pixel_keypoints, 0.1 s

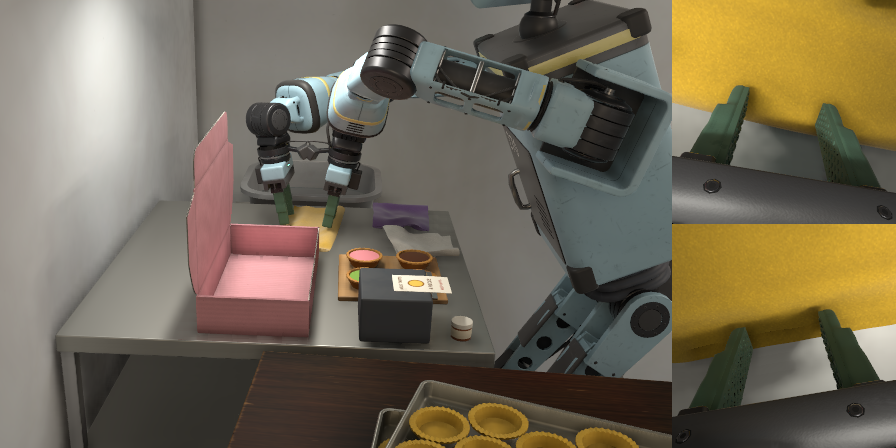R -107 -22 1633, 16 93 33, -11 35 -93, 51. L -14 -15 1621, -22 91 35, 11 -34 94, 51. Base. Camera 580, 3 -94 -35

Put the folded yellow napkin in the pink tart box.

R440411502452481502447499502 L505416502495486502491503502
